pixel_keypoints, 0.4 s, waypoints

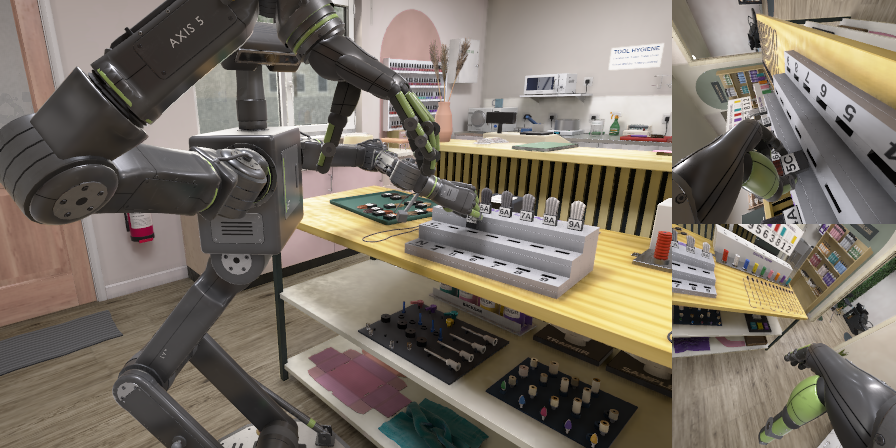R 44 -70 486, 2 96 28, 99 1 -10, 96, tips 15 -12 123, 21 106 124, 4 106 125, -13 107 122, -28 104 102. L 362 -20 1122, 63 35 70, -68 -20 71, 15, tips 15 -26 124, 15 -67 125, 6 -45 63, -10 -43 56, -22 -42 50. Base. Camera 421, -2 -96 -28

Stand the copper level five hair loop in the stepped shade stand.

R537242501487409500587408500 L613467503630491498636494507t501489498i502510498m500500500r500501500l500500500
